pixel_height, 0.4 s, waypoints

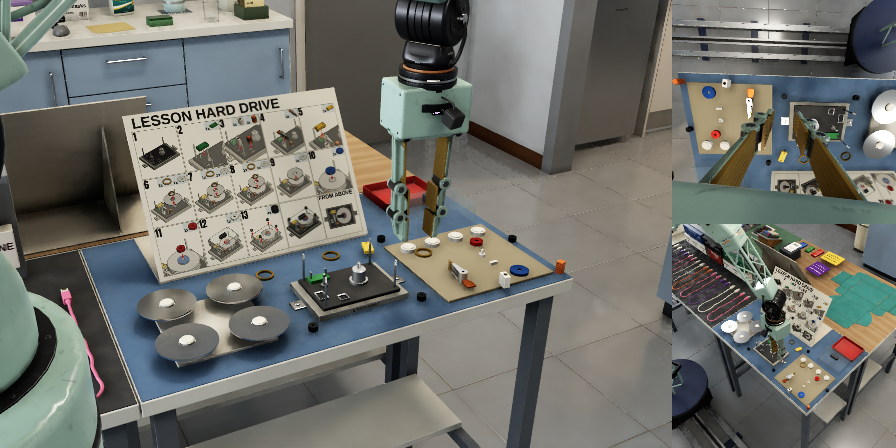R 136 538 1102, -2 100 -1, -94 -2 -35, 41. Base. Camera 665, 0 44 90, 100 0 0

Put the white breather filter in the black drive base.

R499235098501510498500 B500500500
